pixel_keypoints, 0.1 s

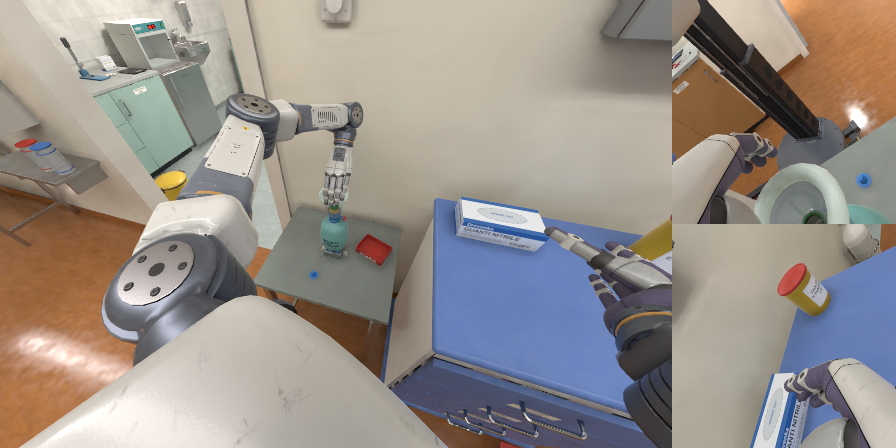R 357 27 321, -5 -60 80, 94 23 24, 96, tips 15 -12 123, 21 106 124, 4 106 125, -13 107 122, -28 104 102. L -7 -114 735, 0 68 74, 25 -71 66, 96, tips 15 25 116, 21 -117 118, 4 -117 119, -13 -117 115, -28 -114 95. Base. Head 46 48. Camera 1531, 0 -67 -74

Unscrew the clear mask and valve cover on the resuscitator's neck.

R854645501 L497408524501440520492472522t500496502i500514507m500513506r500511506l500511508 B500500500 E499499
